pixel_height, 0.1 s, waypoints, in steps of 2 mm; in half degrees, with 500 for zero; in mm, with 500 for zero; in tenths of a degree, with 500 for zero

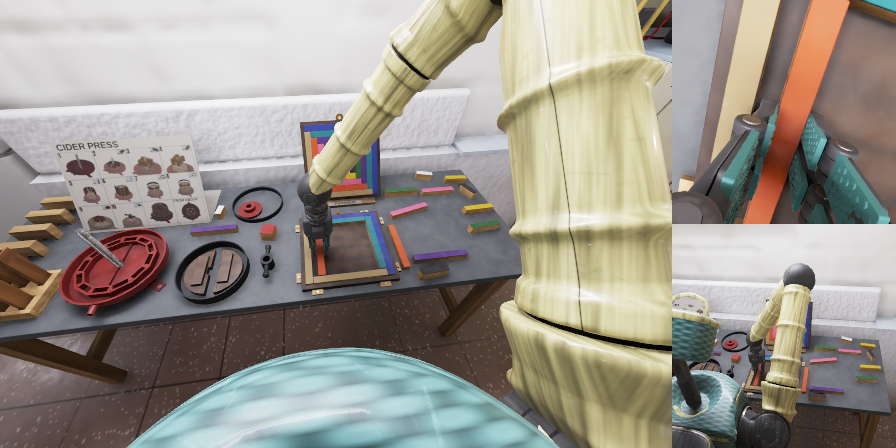R -52 602 464, 0 100 1, 99 0 13, 21. Base. Camera 1347, 0 73 68, 100 0 0

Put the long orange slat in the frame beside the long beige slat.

R319246371500500500510 B500500500
